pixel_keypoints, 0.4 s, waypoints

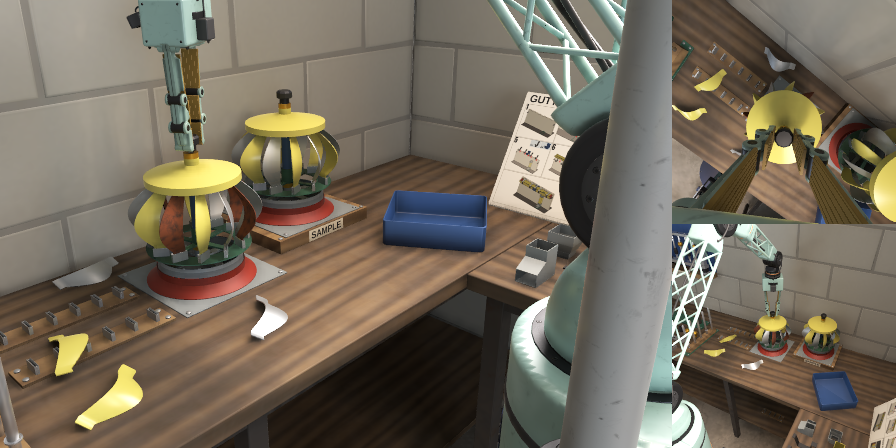R -270 -164 1199, 1 93 38, 22 -37 90, 35. Base. Camera 1371, -1 -92 -38

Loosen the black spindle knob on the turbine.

R347266500349369505358361496 B500500500
